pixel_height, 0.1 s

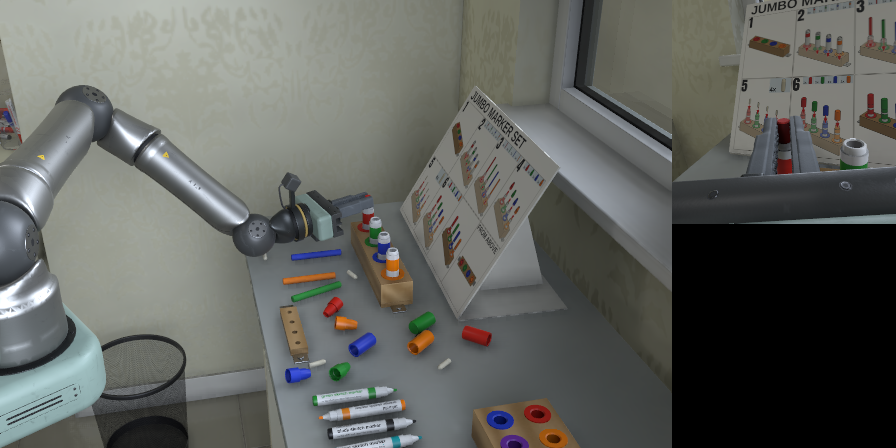R 37 658 1378, 89 -7 44, 44 0 -90, 10. Base. Camera 763, -1 46 89, 100 2 0

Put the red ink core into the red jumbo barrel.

R363200104499500501515 B500500500
